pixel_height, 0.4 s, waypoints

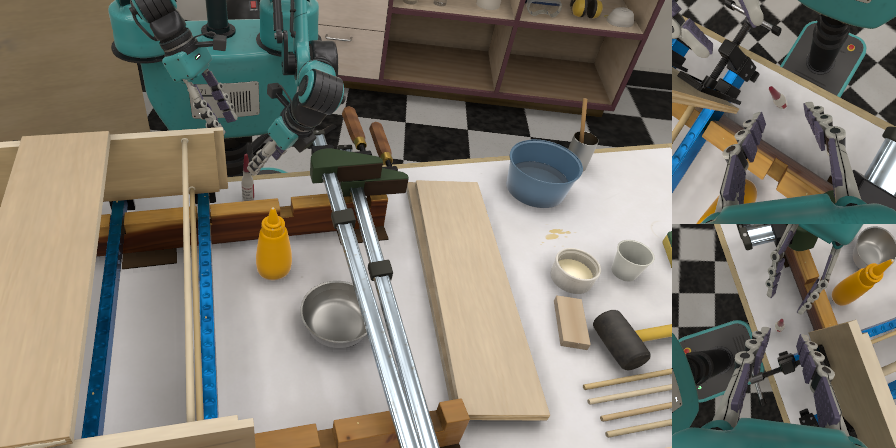R -193 686 1008, 44 89 -14, -33 1 -94, 42. L -102 760 978, -42 85 31, 60 1 80, 60. Camera 892, 4 69 72, 100 -6 0

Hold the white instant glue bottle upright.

R224124192498493497500 L262167112502496501500
